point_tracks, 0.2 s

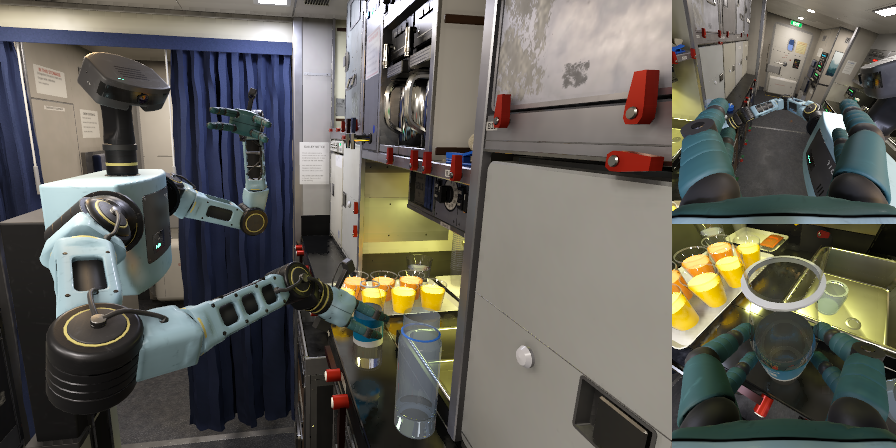R 64 196 817, 67 42 61, 60 19 -78, 61, tips 19 -39 131, 19 39 131, -19 39 131, -19 -38 131. L -234 -241 960, 7 29 -95, -97 -22 -14, 112, tips 19 66 131, 19 -66 131, -19 -66 131, -19 66 131. Camera 476, 2 -98 -22
0: (326.3, 300.8, 0.744)
1: (353.5, 310.8, 0.849)
2: (379.4, 325.5, 0.786)
3: (0.019, -0.039, 0.131)
4: (0.019, 0.039, 0.131)
5: (-0.019, 0.039, 0.131)
6: (-0.019, -0.038, 0.131)
10: (246.0, 121.8, 1.075)
11: (211.6, 117.0, 0.951)
12: (265.6, 130.9, 0.969)
13: (0.019, 0.066, 0.131)
14: (0.019, -0.066, 0.131)
15: (-0.019, -0.066, 0.131)
16: (-0.019, 0.066, 0.131)

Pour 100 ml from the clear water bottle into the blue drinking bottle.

0: (326.3, 300.7, 0.744)
1: (355.1, 311.7, 0.845)
2: (377.8, 324.5, 0.789)
3: (0.019, -0.033, 0.131)
4: (0.019, 0.033, 0.131)
5: (-0.019, 0.034, 0.131)
6: (-0.019, -0.033, 0.131)
10: (246.0, 121.9, 1.075)
11: (211.6, 117.1, 0.952)
12: (265.6, 130.9, 0.970)
